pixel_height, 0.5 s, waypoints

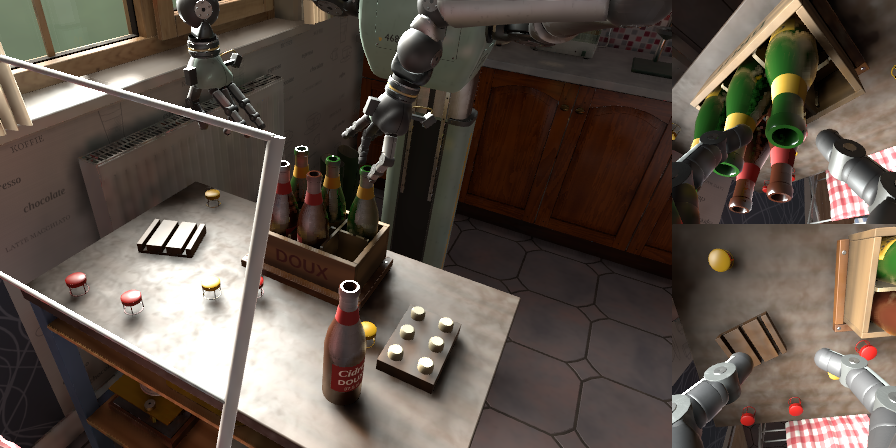R -237 432 970, 4 100 -2, 88 -5 -47, 45, tips 0 -32 145, 23 103 129, 0 31 146, -23 102 129. L 85 451 851, -30 95 -4, 26 4 -97, 46, tips 0 33 144, 23 -102 130, 0 -31 146, -23 -101 130. Base. Camera 702, 3 57 82, 100 -5 0

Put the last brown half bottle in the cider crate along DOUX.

R214124271500500500501t500500500i500500500m500500500r500500500 L367164279501484497500t500500500i500500500m500500500r500498498 B500500500
